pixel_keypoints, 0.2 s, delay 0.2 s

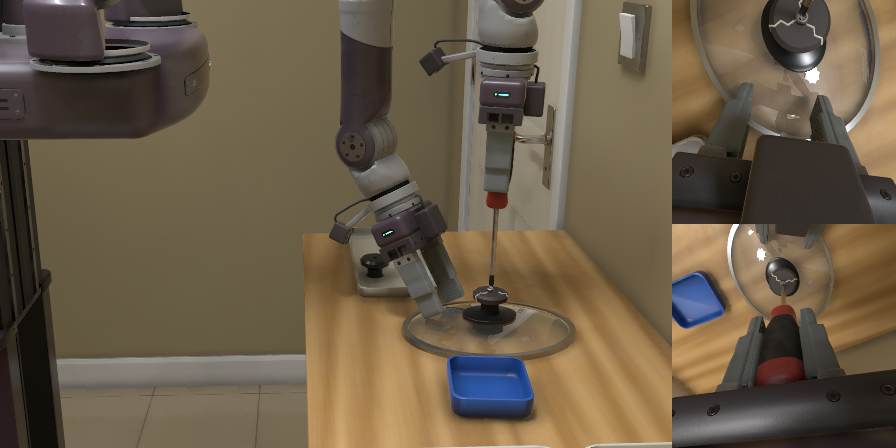R 193 -56 1072, -2 95 32, 23 -31 92, 30. L 135 96 1154, 43 90 1, -50 25 -83, 54. Base. Camera 476, 0 -95 -31

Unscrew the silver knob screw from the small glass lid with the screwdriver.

R666279501653430519668428482 L563492500590633500615602503 B500500500
